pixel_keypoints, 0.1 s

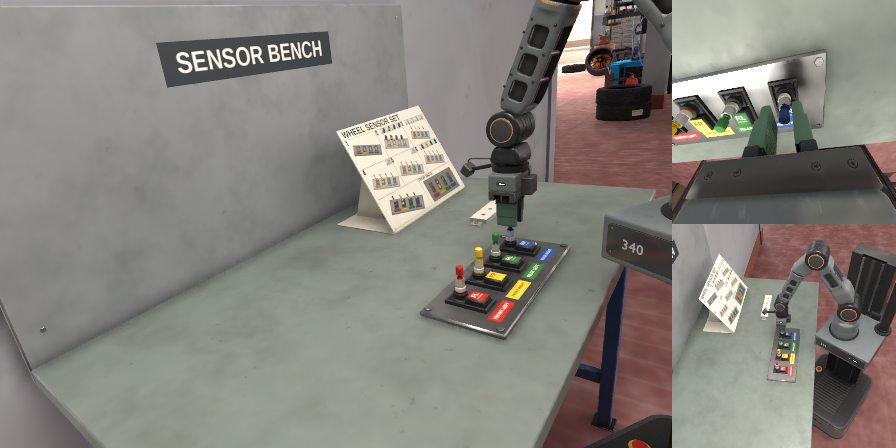R 364 -13 929, 13 93 34, 64 -34 69, 22. Base. Camera 435, -13 -93 -34

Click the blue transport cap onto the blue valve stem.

R671391494664485480678467508 B500500500
